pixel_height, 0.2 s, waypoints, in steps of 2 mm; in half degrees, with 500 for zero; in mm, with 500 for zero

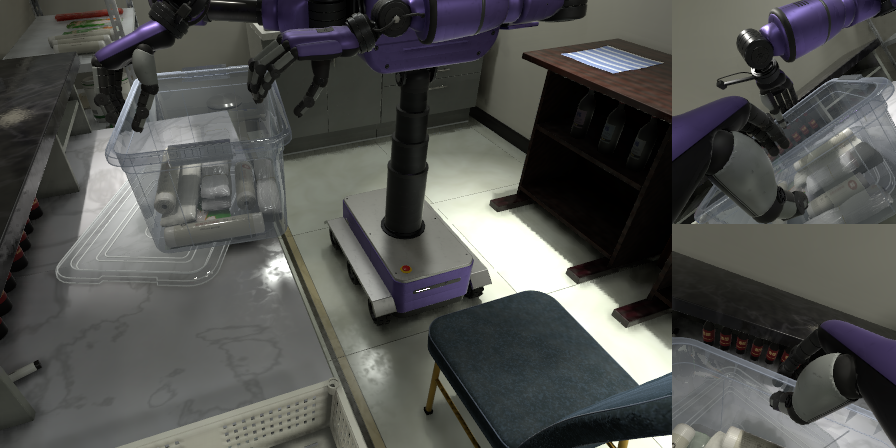R -508 447 1024, -6 95 -32, -98 -12 -17, 4, tips 27 67 217, 37 104 220, 8 92 218, -22 94 213, -48 109 191. L -156 439 1127, -49 87 -11, 85 50 18, 90, tips 27 -24 217, 37 -141 219, 7 -140 219, -22 -143 213, -48 -145 191. Camera 1565, -2 60 80, 100 3 0

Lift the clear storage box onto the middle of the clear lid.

R129120561500500502496t503525491i499484494m500497499l500498500 L280096566500500500501t500501500i500500500m500500500r500502500l499500500
